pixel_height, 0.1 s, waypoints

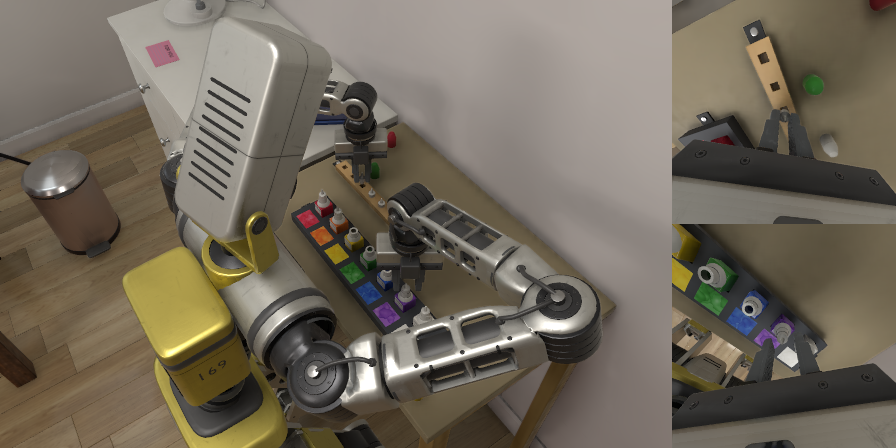R 78 868 587, 0 100 0, 100 0 -4, 29. L 3 914 916, 0 100 0, 100 0 -2, 14. Base. Camera 962, -5 76 65, 100 6 0

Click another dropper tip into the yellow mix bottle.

R412280112500500500501 L361170075500502500487 B500500500
